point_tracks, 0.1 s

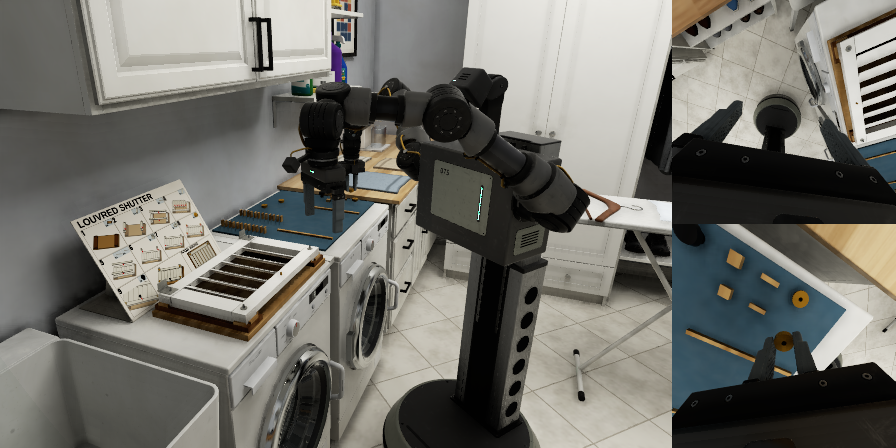R 66 -158 2056, 0 93 37, 94 -13 32, 25. L -28 -13 1007, 0 93 37, -52 -31 79, 110. Base. Camera 692, 0 -93 -37
0: (350.3, 160.5, 2.012)
1: (345.3, 187.7, 2.049)
2: (354.7, 186.7, 2.063)
10: (321.5, 162.6, 0.963)
11: (307.8, 208.3, 1.059)
12: (337.9, 226.5, 0.956)
base: (0.000, 0.000, 0.000)

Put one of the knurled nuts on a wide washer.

0: (347.9, 155.7, 1.980)
1: (344.1, 183.5, 2.015)
2: (351.0, 182.2, 2.034)
10: (321.2, 162.7, 0.964)
11: (307.5, 208.4, 1.059)
12: (337.6, 226.6, 0.956)
